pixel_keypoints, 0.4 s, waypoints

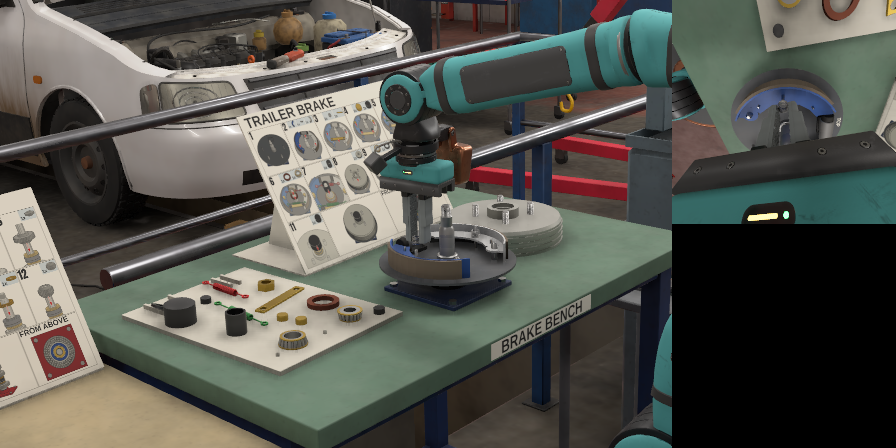R 130 16 1772, 5 95 30, -79 -15 60, 14. Camera 1466, -5 -95 -30

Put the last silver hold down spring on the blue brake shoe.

R578414502588526502573521501
